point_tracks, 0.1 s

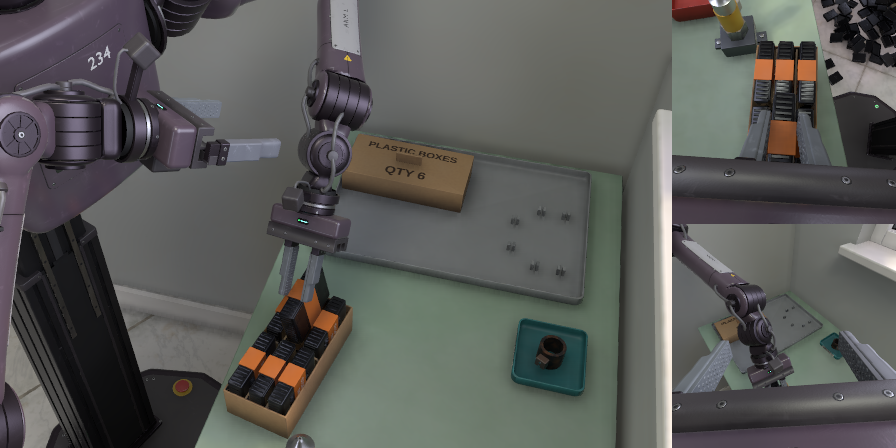R -113 -111 910, 73 -9 68, 64 45 -63, 110. L -59 98 1166, -20 97 16, -89 -25 39, 27. Base. Camera 1052, 0 -70 -72
0: (144.5, 127.7, 0.828)
1: (207.4, 106.4, 0.950)
2: (270.4, 149.0, 0.869)
10: (311.5, 210.4, 1.147)
11: (281.9, 284.6, 1.176)
12: (309.2, 293.5, 1.157)
base: (0.000, 0.000, 0.000)

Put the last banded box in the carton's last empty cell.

0: (144.4, 127.5, 0.828)
1: (207.3, 106.3, 0.950)
2: (270.2, 149.0, 0.869)
10: (309.6, 211.2, 1.150)
11: (281.3, 285.5, 1.177)
12: (306.4, 293.7, 1.161)
